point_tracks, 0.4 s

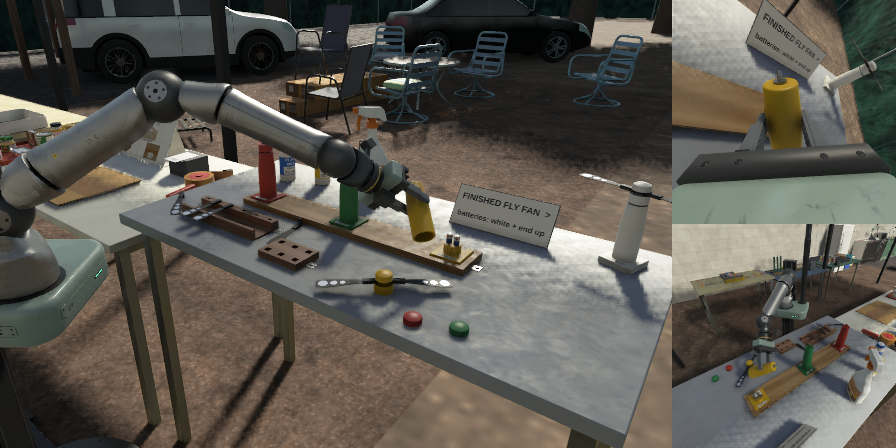R 175 -44 1132, 78 38 49, 62 -45 -64, 44. Base. Camera 566, 0 -91 -41
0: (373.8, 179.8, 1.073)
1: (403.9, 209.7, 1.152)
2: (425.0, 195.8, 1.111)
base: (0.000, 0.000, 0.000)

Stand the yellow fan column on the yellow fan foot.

0: (382.4, 177.5, 1.066)
1: (418.6, 197.8, 1.143)
2: (434.8, 190.8, 1.100)
